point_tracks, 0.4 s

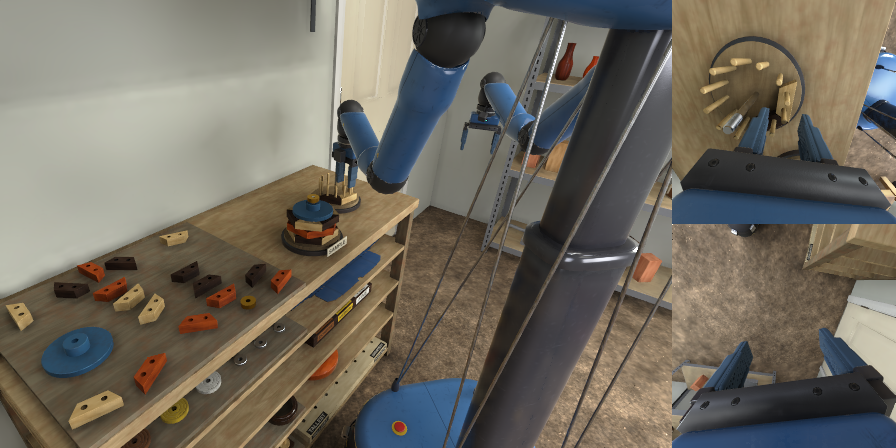R 512 -275 1421, -5 87 50, -96 -17 20, 94. L 32 -142 1289, -5 86 51, 69 40 -61, 42. Base. Camera 613, 5 -87 -49
0: (484.3, 113.8, 1.362)
1: (492.8, 149.2, 1.410)
2: (460.2, 144.9, 1.433)
10: (347.2, 144.8, 1.228)
11: (351.6, 183.1, 1.270)
12: (338.3, 176.8, 1.308)
base: (0.000, 0.000, 0.000)

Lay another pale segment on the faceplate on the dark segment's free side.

0: (484.2, 113.8, 1.362)
1: (492.7, 149.2, 1.410)
2: (460.0, 145.0, 1.433)
10: (315.3, 145.4, 1.181)
11: (318.3, 185.9, 1.217)
12: (311.2, 178.2, 1.266)
